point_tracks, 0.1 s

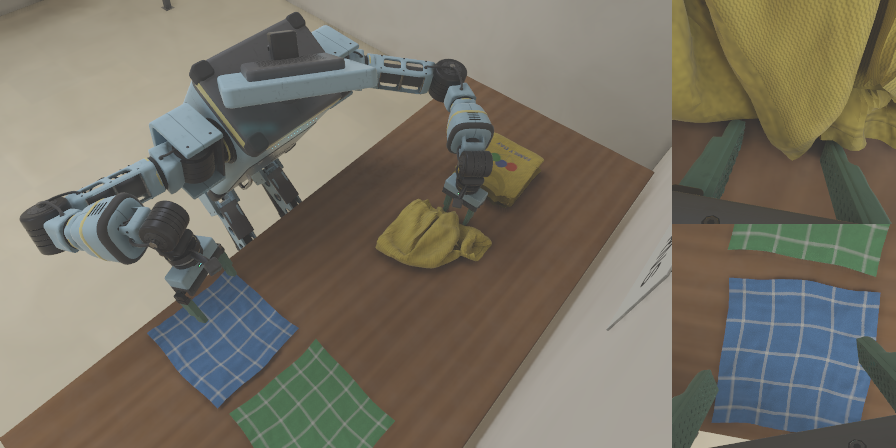R -250 145 1023, 28 68 68, -37 73 -58, 109. L 353 -29 1436, -5 61 79, -74 -55 38, 60. Base. Camera 1903, 4 -61 -79
0: (187.4, 256.2, 0.942)
1: (230.5, 268.5, 1.060)
2: (198.9, 318.4, 0.986)
10: (465.9, 185.5, 1.342)
11: (444.0, 205.6, 1.452)
12: (466.8, 220.5, 1.421)
base: (0.000, 0.000, 0.000)

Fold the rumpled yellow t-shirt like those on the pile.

10: (465.9, 185.5, 1.341)
11: (445.4, 206.5, 1.450)
12: (465.3, 219.5, 1.423)
